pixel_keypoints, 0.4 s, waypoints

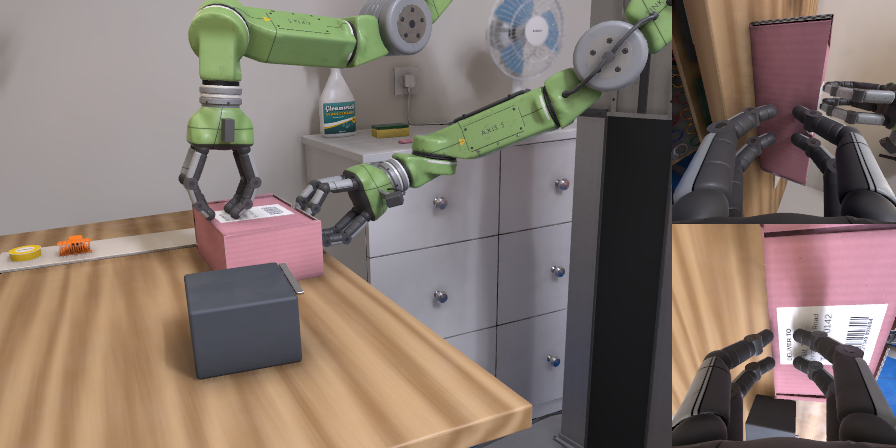R -172 -24 909, -5 97 22, 91 -5 40, 21, tips 18 -19 147, 18 18 146, -18 18 146, -18 -19 146. L -44 0 983, -84 47 -26, -36 -85 -38, 17, tips 18 16 146, 18 -16 147, -18 -17 147, -18 17 146. Base. Camera 310, -5 -96 -27

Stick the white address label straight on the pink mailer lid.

R426351527410470526438467527i500500501m500501501r500500500 L533448500467482499476515501t500500500i500500500m500500500r500499500 B500500500
